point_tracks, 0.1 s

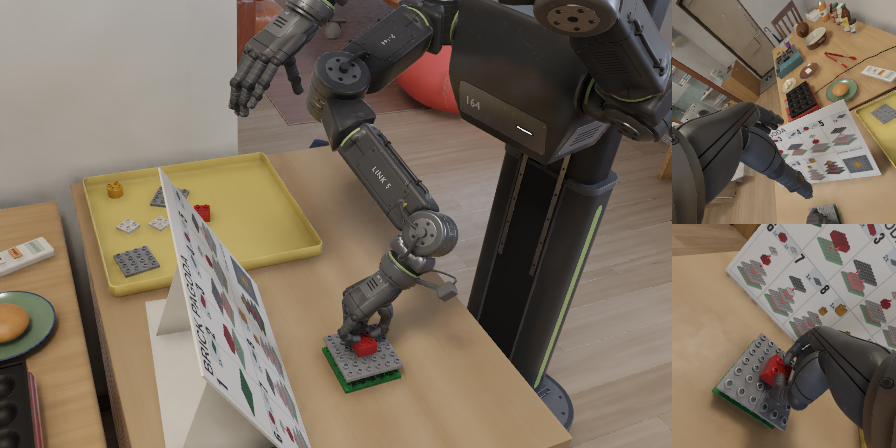R 42 181 1086, -7 81 59, -92 18 -36, 7, tips 14 25 90, 15 52 91, 6 36 58, -8 35 51, -18 33 47. L -92 -172 937, -7 81 58, 78 -31 53, 81, tips 13 10 103, 18 -89 104, 3 -90 105, -11 -90 102, -24 -88 86. Base. Camera 828, 8 -81 -58
0: (370.0, 280.7, 1.015)
1: (369.8, 337.3, 1.090)
2: (354.2, 341.4, 1.081)
3: (0.014, 0.025, 0.090)
4: (0.015, 0.052, 0.091)
5: (0.006, 0.036, 0.058)
6: (-0.008, 0.035, 0.051)
7: (-0.018, 0.033, 0.047)
10: (268.2, 6.1, 0.867)
11: (297.2, 86.8, 0.964)
12: (234.3, 103.1, 0.910)
13: (0.013, 0.010, 0.103)
14: (0.018, -0.089, 0.104)
15: (0.003, -0.090, 0.105)
16: (-0.011, -0.090, 0.102)
17: (-0.024, -0.088, 0.086)
base: (0.000, 0.000, 0.000)

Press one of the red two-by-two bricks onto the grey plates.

0: (369.8, 286.1, 1.022)
1: (368.7, 342.3, 1.096)
2: (355.1, 345.9, 1.088)
3: (0.014, 0.027, 0.089)
4: (0.015, 0.050, 0.090)
6: (-0.008, 0.034, 0.051)
7: (-0.018, 0.033, 0.046)
10: (268.1, 6.3, 0.867)
11: (297.0, 86.9, 0.964)
12: (234.1, 103.3, 0.910)
